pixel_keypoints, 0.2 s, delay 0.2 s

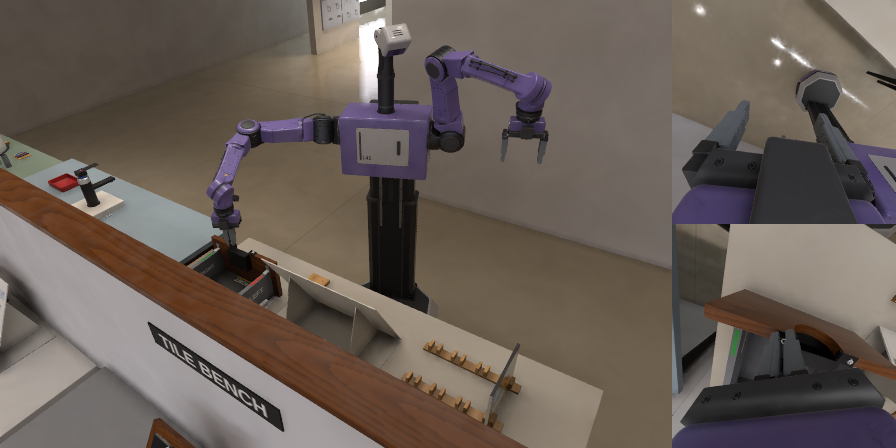R -385 62 1707, 6 83 56, 100 -1 -9, 8. L 560 -202 1407, 6 83 56, -96 -10 25, 94. Base. Camera 1157, -6 -83 -56

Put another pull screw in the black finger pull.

R389483500389524500401523500 L689343500663398500703401500 B500500500
